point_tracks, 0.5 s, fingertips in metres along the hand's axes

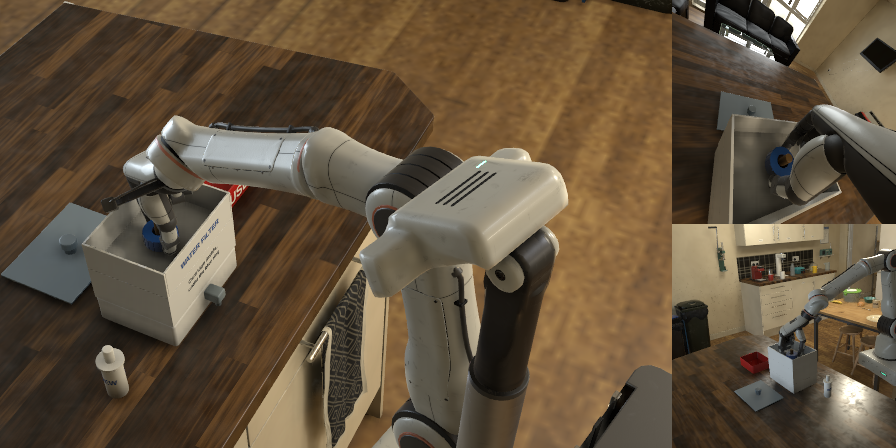R -283 10 1573, 1 70 71, -49 -62 62, 30, tips 21 32 176, 21 101 178, 9 64 89, -14 61 80, -31 60 72. Base. Camera 1279, 0 -70 -71
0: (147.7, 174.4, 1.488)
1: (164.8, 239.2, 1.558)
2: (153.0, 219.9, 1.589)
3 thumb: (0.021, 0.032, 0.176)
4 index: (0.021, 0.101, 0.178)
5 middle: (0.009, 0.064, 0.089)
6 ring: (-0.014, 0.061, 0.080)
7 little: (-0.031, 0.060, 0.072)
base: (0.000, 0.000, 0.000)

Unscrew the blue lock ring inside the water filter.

0: (149.3, 173.7, 1.488)
1: (167.4, 233.5, 1.567)
2: (151.7, 224.0, 1.582)
3 thumb: (0.022, 0.060, 0.169)
4 index: (0.025, 0.073, 0.171)
6 ring: (-0.014, 0.061, 0.079)
7 little: (-0.030, 0.059, 0.072)
